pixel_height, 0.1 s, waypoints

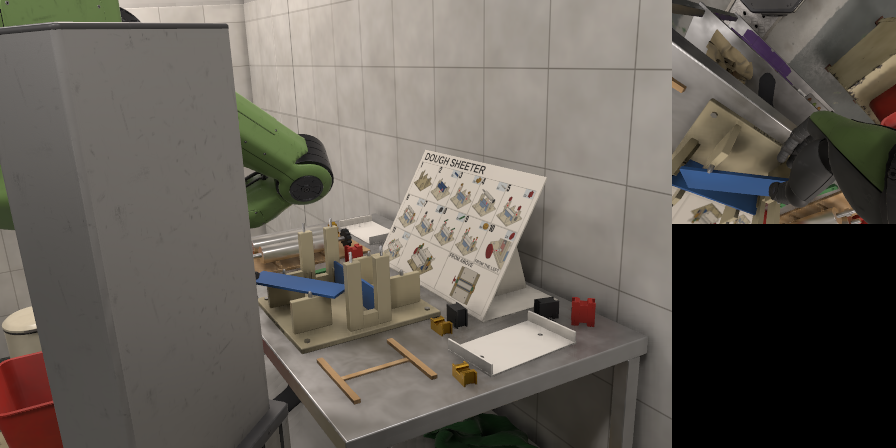R -191 434 1086, 80 15 58, -24 97 8, 28, tips 15 25 124, 21 68 125, 4 69 125, -13 69 122. Base. Camera 533, -2 28 96, 100 6 0

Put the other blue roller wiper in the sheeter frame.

R266280109485481476499t500500500i500500500m500500500r500500500 B500500500
